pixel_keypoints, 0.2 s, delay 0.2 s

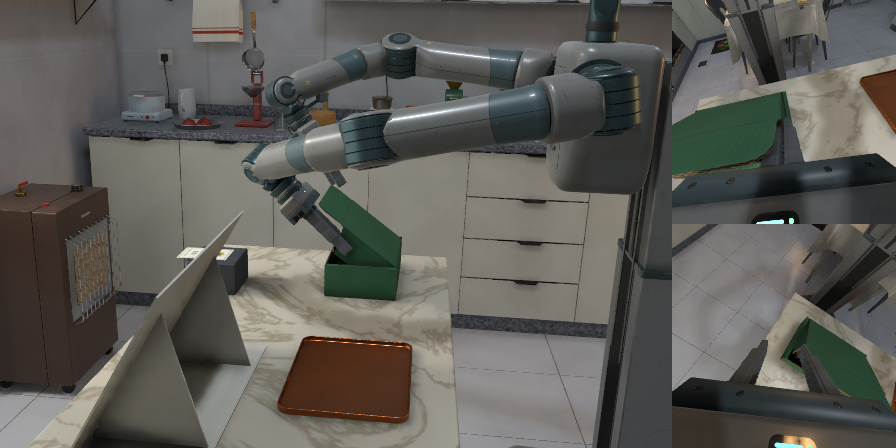R 2 -111 1794, 52 82 25, 26 13 -96, 59. L 21 52 1562, 70 70 11, -18 32 -93, 3. Base. Camera 595, 2 -96 -28

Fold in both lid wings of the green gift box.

R494341471494410478525407476 L470476500508538498509530502 B500500500
